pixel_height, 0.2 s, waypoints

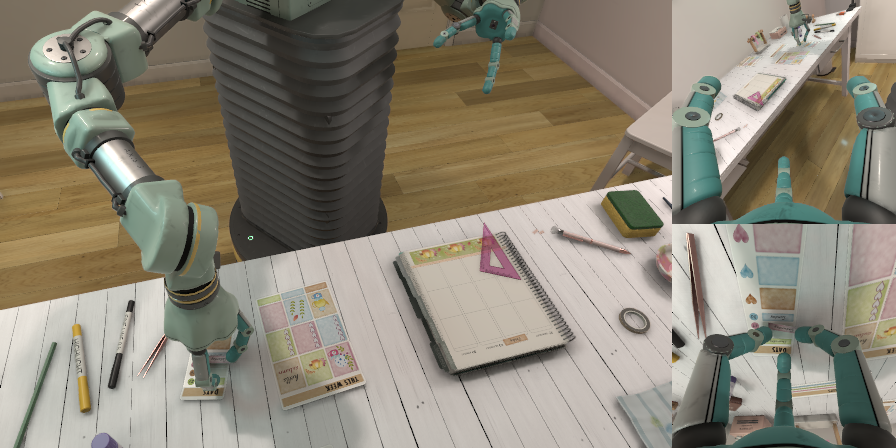R -165 605 282, 0 99 -14, 89 -6 -45, 31, tips 0 -24 146, 20 11 146, -21 12 147. L 284 431 839, -46 29 -84, -89 -12 44, 142, tips 0 82 147, 71 -41 147, -71 -41 147. Camera 632, 1 74 67, 100 -1 0

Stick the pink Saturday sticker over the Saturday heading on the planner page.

R213358036t500500500i501500500m500500499 L477055201500500500500
